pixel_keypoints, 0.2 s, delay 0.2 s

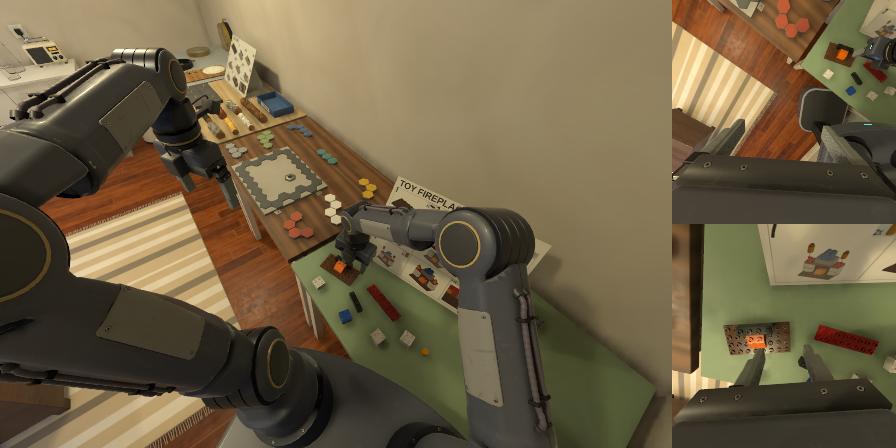R 56 126 786, 0 64 77, 82 44 -37, 54. L -263 -64 528, 0 65 76, 91 32 -28, 110. Base. Camera 763, 0 -65 -76

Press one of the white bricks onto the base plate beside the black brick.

R552551441534575448557593449 L349376500399467500352440500 B500500500
